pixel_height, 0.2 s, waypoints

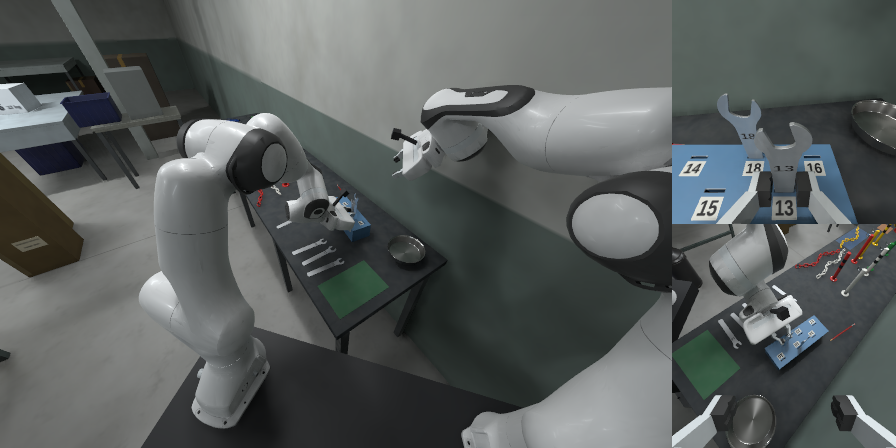R 206 376 698, -66 72 22, 20 -11 97, 80. L 61 625 758, 85 34 40, 43 0 -90, 19. Camera 741, 0 68 74, 100 0 0

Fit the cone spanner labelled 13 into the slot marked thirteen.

R396165365 L349212108500499500481
